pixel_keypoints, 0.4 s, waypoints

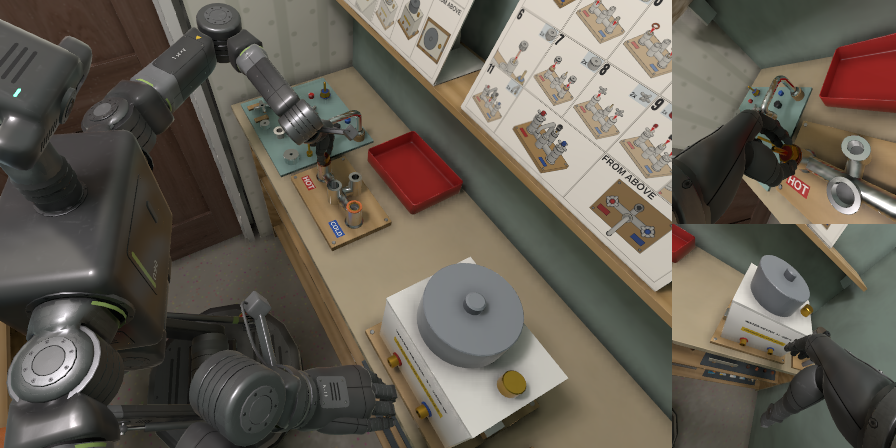R 9 247 556, 1 57 82, 99 -15 8, 96, tips 15 -12 123, 21 106 124, 4 106 125, -13 107 122, -28 104 102. L -31 -178 1018, 2 57 82, -22 80 -55, 21, tips 16 -27 124, 24 -63 125, 5 -63 125, -10 -40 62, -21 -39 56. Base. Camera 834, -2 -57 -82

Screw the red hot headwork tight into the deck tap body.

R504727500t500500500 L485342500482399508491394492t500479493i499511496m501511495r500499496l500499497 B500500500
